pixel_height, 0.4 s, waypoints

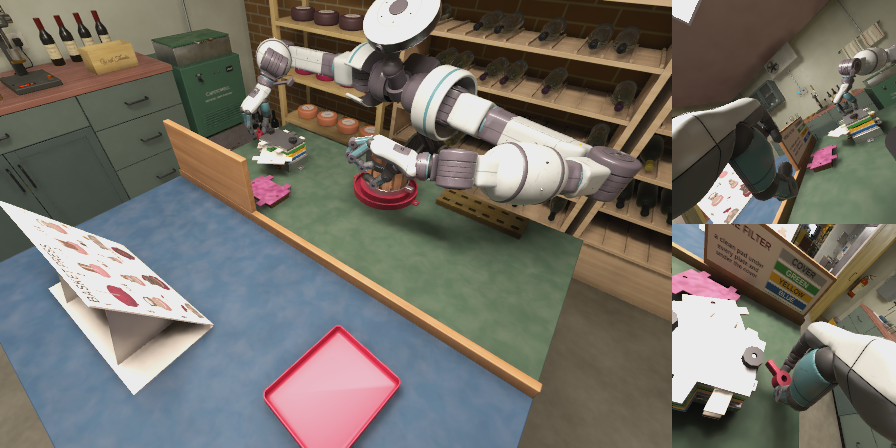R -294 583 1165, 0 100 0, -75 0 -66, 10, tips 21 36 153, 23 78 154, 9 54 83. L 57 467 718, -66 71 25, 66 71 -26, 24, tips 25 -28 133, 25 -89 135, 9 -54 92. Base. Camera 660, 1 67 74, 100 -1 0

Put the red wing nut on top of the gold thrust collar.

R263113167501467499490t502516496i502484495m500501497 L355170192500500500499t500500500i500500500m500500500 B500500500
